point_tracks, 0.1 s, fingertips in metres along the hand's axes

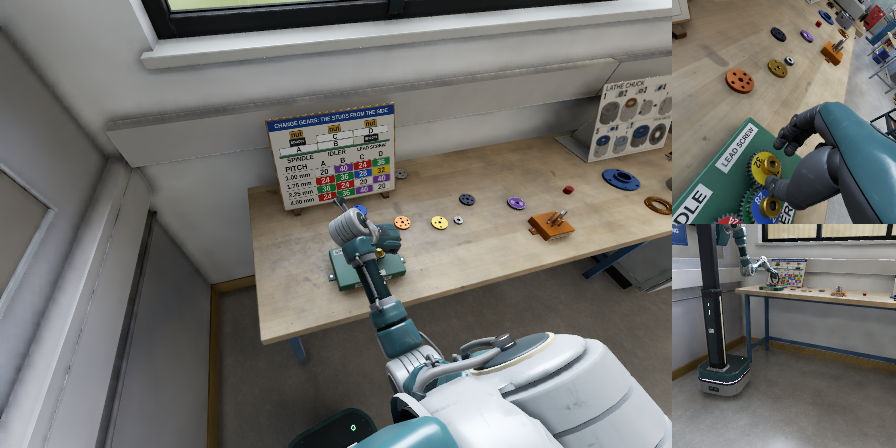R 131 69 788, 6 56 83, 92 -36 18, 30, tips 15 24 124, 24 68 126, 6 69 125, -10 40 63, -22 40 56. Base. Head -25 51. Camera 1600, 0 -62 -78
0: (383.3, 223.9, 0.689)
1: (372.0, 249.7, 0.784)
2: (387.1, 243.4, 0.793)
3 thumb: (0.015, 0.024, 0.124)
4 index: (0.024, 0.068, 0.126)
5 middle: (0.006, 0.069, 0.125)
6 ring: (-0.010, 0.040, 0.063)
7 little: (-0.022, 0.040, 0.056)
base: (0.000, 0.000, 0.000)
head: (-0.429, 0.894)

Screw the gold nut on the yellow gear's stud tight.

0: (385.9, 224.3, 0.689)
1: (375.2, 252.1, 0.779)
2: (384.9, 240.9, 0.799)
6 ring: (-0.010, 0.040, 0.065)
7 little: (-0.021, 0.040, 0.058)
